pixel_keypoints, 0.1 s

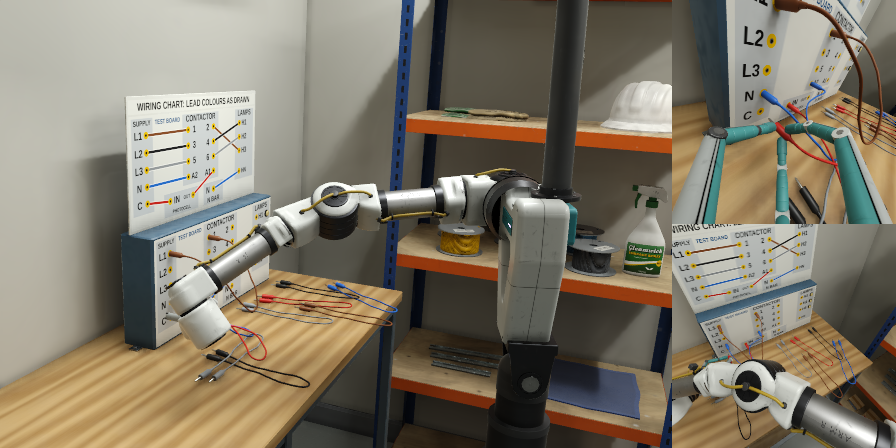R -332 227 1534, -28 12 95, 94 23 25, 14, tips 0 -20 200, 10 2 196, -10 2 196. Base. Camera 1525, 5 -97 -24

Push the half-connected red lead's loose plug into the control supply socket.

R360647513351644513360646511t500500500i484499495m515499495 B500500500
